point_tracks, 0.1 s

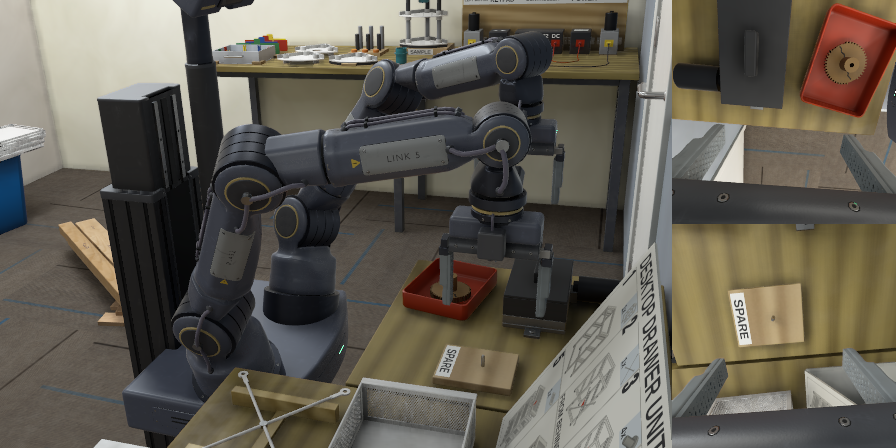R 206 99 960, 5 92 38, 94 9 -34, 110. L 299 -52 1209, 6 92 38, -94 -8 34, 110. Base. Camera 598, -5 -92 -38
0: (495.9, 213.9, 0.915)
1: (443.6, 292.6, 0.982)
2: (543.5, 305.3, 0.939)
10: (519.1, 120.8, 1.163)
11: (476.7, 189.1, 1.231)
12: (557.1, 194.4, 1.187)
base: (0.000, 0.000, 0.000)

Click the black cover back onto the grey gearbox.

done
